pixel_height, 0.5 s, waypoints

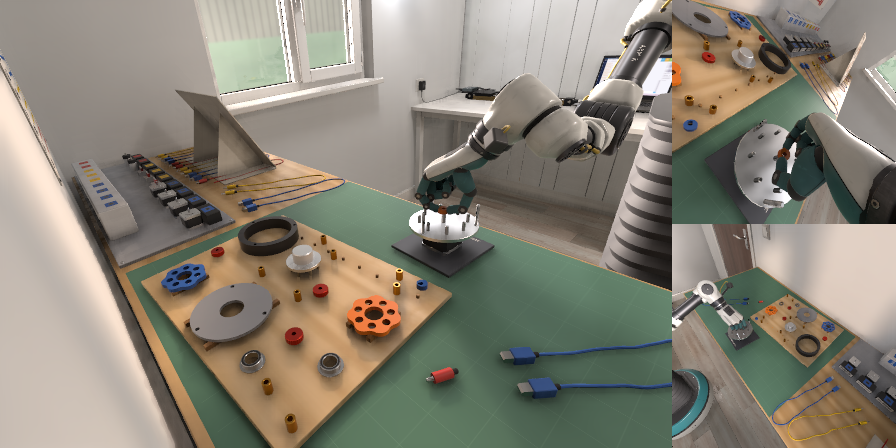R 174 311 578, 0 100 0, -86 0 52, 5, tips 18 32 106, 18 60 108, 6 45 64, -10 43 57, -22 42 52. Base. Camera 387, -4 48 88, 100 9 0

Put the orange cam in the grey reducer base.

R442215071500500500495t500506497i501492497m500500500r500500500l500500499 B500500500
